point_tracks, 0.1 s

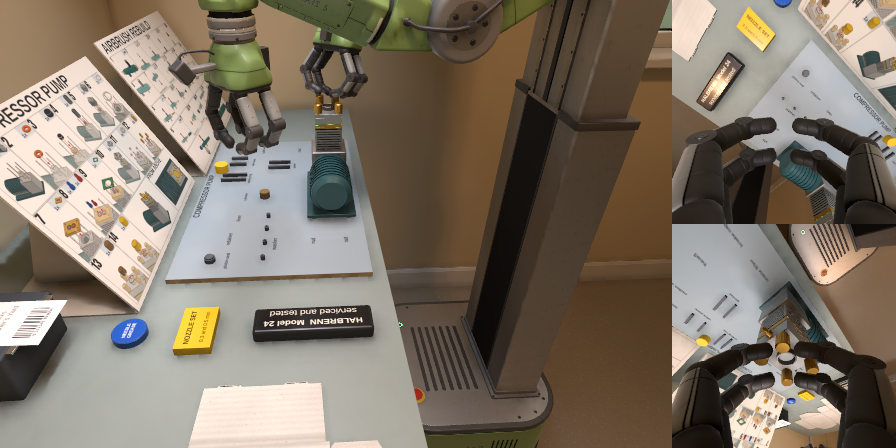R -12 -256 896, -15 93 34, 82 31 -48, 20, tips 18 -18 131, 18 18 131, -18 18 130, -18 -18 131. L -131 -111 647, 0 84 55, -69 -40 61, 15, tips 19 15 131, 18 -16 131, -18 -15 130, -18 15 130. Base. Camera 1278, 0 -84 -55
0: (338.1, 33.3, 0.855)
1: (321.1, 95.2, 0.905)
2: (337.2, 98.5, 0.886)
3: (0.018, -0.018, 0.131)
4: (0.018, 0.018, 0.131)
5: (-0.018, 0.018, 0.130)
6: (-0.018, -0.018, 0.131)
10: (235.6, 62.2, 0.581)
11: (239.4, 143.6, 0.658)
12: (252.7, 150.5, 0.637)
13: (0.019, 0.015, 0.131)
14: (0.018, -0.016, 0.131)
15: (-0.018, -0.015, 0.130)
16: (-0.018, 0.015, 0.130)
base: (0.000, 0.000, 0.000)

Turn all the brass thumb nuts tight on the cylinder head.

0: (338.1, 34.6, 0.856)
1: (321.1, 96.3, 0.907)
2: (337.2, 99.8, 0.887)
6: (-0.018, -0.019, 0.131)
10: (235.6, 62.2, 0.581)
11: (239.4, 143.5, 0.658)
12: (252.8, 150.5, 0.637)
